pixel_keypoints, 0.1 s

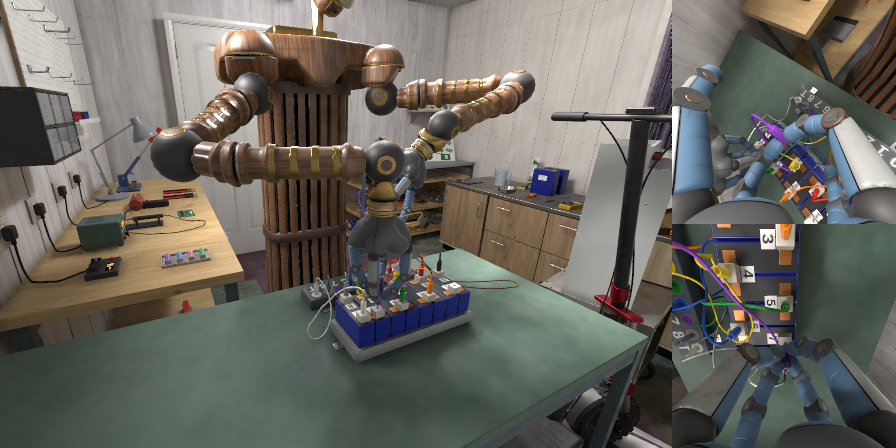R 91 147 723, 0 94 33, -32 31 -90, 5, tips 0 -10 179, 18 0 179, 0 15 179, -9 1 178. L 96 -54 881, -68 73 4, -27 -30 92, 6, tips 0 13 161, 115 0 177, 0 -13 161, -115 0 177. Base. Camera 529, 1 -94 -33

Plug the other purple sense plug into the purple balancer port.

R543526502541596498539603507t500515491i477500487m500477486r519499488 L565420500533468496536470504t500492494i500500500m501513491r499500500 B500500500
